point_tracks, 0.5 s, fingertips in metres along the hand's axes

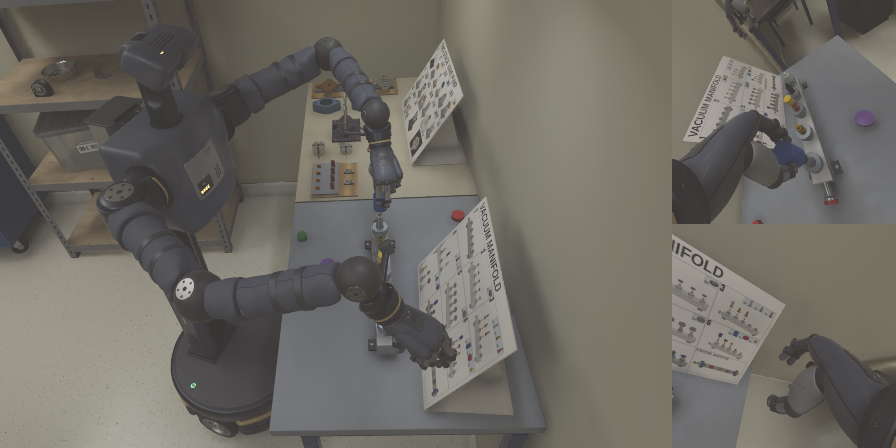R 154 235 893, 7 71 70, 94 18 -28, 58, tips 15 11 124, 24 83 125, 6 84 125, -10 40 66, -21 39 60. L 117 -69 1307, 6 72 69, -18 -67 71, 30, tips 15 -23 124, 24 -68 125, 6 -69 125, -10 -42 56, -22 -42 51. Base. Camera 1062, -7 -72 -69
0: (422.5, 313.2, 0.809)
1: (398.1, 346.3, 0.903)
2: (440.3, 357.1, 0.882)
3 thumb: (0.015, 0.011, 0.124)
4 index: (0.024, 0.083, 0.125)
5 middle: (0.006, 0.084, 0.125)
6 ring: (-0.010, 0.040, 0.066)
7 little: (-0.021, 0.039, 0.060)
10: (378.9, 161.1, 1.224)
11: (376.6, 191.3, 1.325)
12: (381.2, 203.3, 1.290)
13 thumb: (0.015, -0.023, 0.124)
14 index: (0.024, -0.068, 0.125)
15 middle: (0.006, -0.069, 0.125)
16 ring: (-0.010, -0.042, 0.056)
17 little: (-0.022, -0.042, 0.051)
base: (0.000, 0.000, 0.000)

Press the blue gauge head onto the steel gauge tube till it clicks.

0: (422.3, 313.2, 0.809)
1: (397.9, 346.3, 0.903)
2: (440.2, 357.1, 0.882)
4 index: (0.024, 0.084, 0.125)
6 ring: (-0.010, 0.040, 0.065)
10: (377.7, 166.7, 1.236)
11: (376.5, 197.8, 1.332)
12: (379.7, 206.3, 1.307)
13 thumb: (0.018, -0.051, 0.116)
14 index: (0.021, -0.052, 0.120)
15 middle: (0.006, -0.055, 0.120)
16 ring: (-0.011, -0.043, 0.056)
